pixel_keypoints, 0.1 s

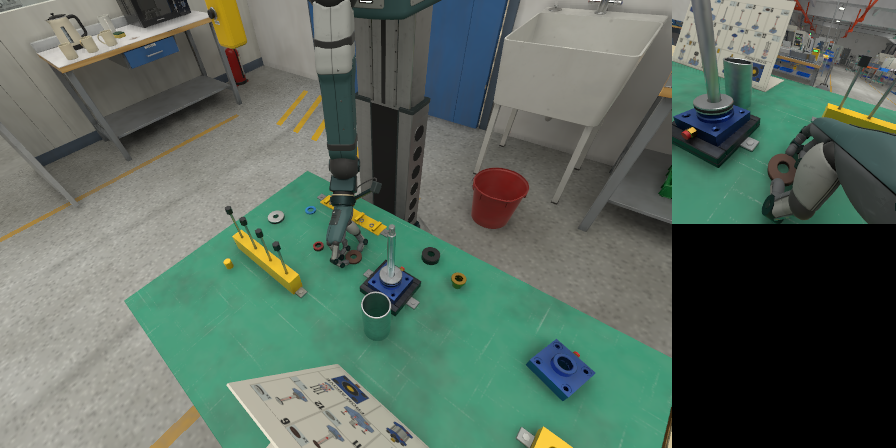R 47 89 803, 45 81 39, -67 59 -46, 23, tips 16 20 107, 17 73 107, 6 44 67. Base. Camera 645, -11 -68 -72

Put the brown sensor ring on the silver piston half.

R495487486522539484513552488t500503499i500498499m500500500 B500500500
